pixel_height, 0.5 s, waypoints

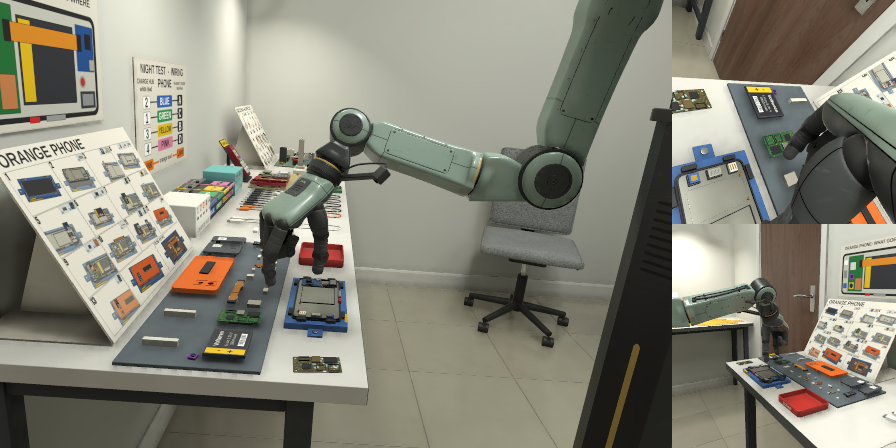R -49 302 753, 1 100 0, -76 1 -65, 54, tips 20 4 149, 19 101 150, 8 52 89, -13 48 79. Base. Camera 376, 2 27 96, 100 -8 0

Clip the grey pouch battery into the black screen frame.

R272280075500528500477t500515500i500486500m500500500r500500500 B500500500
